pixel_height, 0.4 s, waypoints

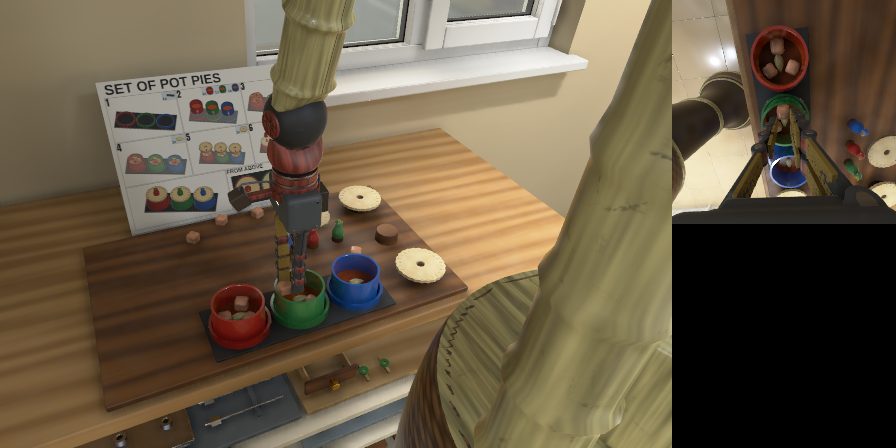R -36 557 607, 0 100 1, -39 0 92, 19. Base. Camera 651, 3 59 80, 100 -6 0

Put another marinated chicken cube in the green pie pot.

R293287068500500500497 B500500500
